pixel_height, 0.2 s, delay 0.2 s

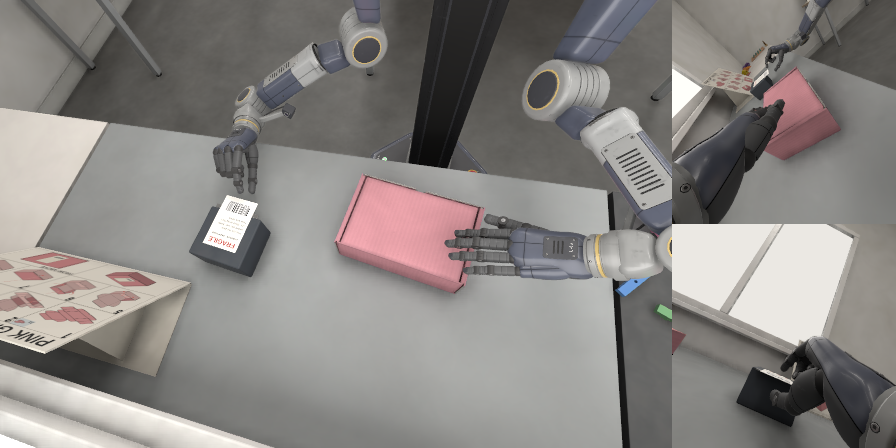R -265 603 343, 6 44 -90, -15 -88 -44, 19, tips 15 23 125, 15 71 125, 6 43 74, -10 40 66, -21 39 59. L 232 590 164, -18 98 3, 94 18 -28, 28, tips 56 -104 74, 27 -141 100, 4 -153 102, -18 -145 97, -39 -123 85. Base. Camera 682, -11 92 38, 99 11 0

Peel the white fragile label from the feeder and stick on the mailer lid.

R241195079500500500487t500509500i500492500m500500500r500500500l501500500 L504258091500500500499t500500500i500497497m500500500r500500500l500500501 B500500500
